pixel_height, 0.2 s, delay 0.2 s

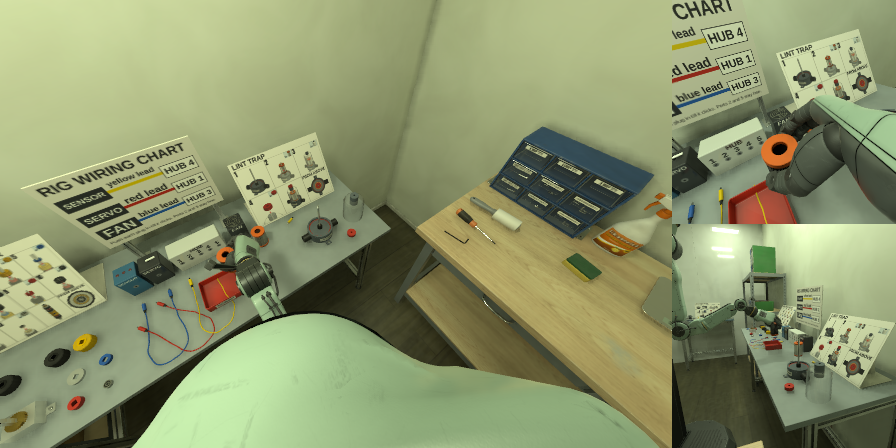R -361 686 382, -71 70 10, 13 0 99, 49, tips 19 19 149, 30 87 150, 8 89 150, -13 51 67. Camera 867, 0 80 60, 100 0 0

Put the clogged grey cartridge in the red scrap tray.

R206276141500478501485t501512498i499495499m500493498r500500500
